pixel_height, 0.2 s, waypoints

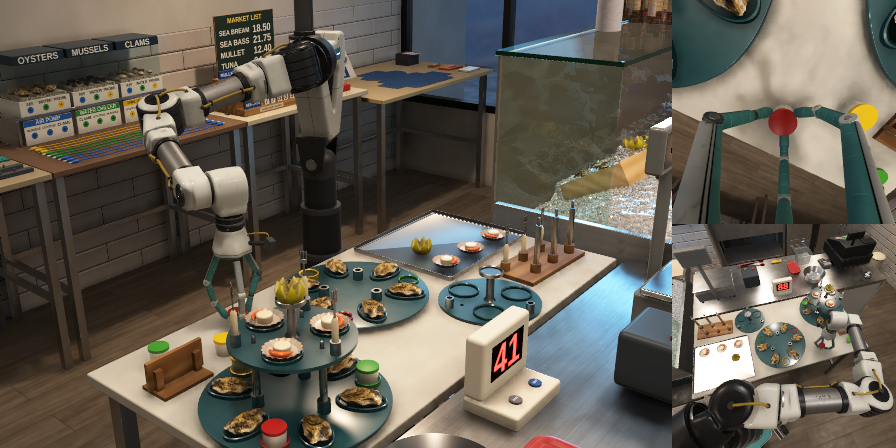R -233 791 1534, 0 100 0, -65 0 -76, 37, tips 0 -26 199, 20 12 199, -21 13 199. Base. Camera 820, -1 36 93, 100 2 0

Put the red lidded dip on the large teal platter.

R237313029500500500485t500505499i495497499m506496499 B500500500
